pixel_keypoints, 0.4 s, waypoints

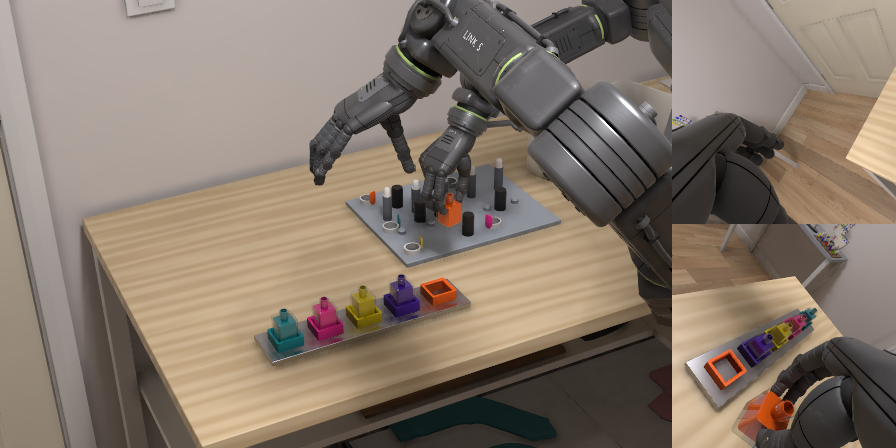R 176 -34 1750, 5 86 52, -77 37 -53, 27, tips 13 19 104, 20 58 105, 5 58 105, -9 35 47, -18 35 43. L 32 -64 1254, 4 86 50, 100 -4 -1, 81, tips 13 10 103, 18 -89 104, 3 -90 105, -11 -90 102, -24 -88 86. Base. Camera 993, -4 -86 -51

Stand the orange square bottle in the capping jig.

R601428468609529465591536472t501512497i499493498m500495498r500500500l500500500 L524265500
